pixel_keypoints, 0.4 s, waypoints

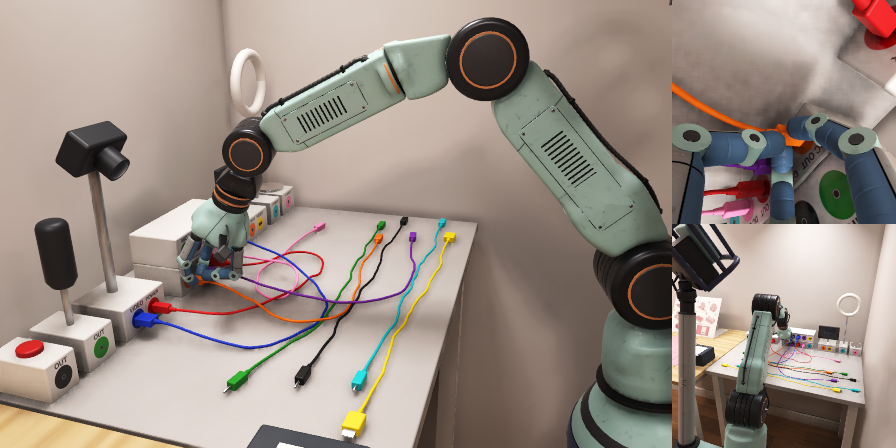R -224 88 974, -40 80 44, -86 -49 11, 6, tips 0 -7 132, 12 4 146, -12 5 146. Base. Camera 446, -2 -94 -35

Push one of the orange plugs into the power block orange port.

R389490500374586499356568501t500499500i508505500m492505500 B500500500
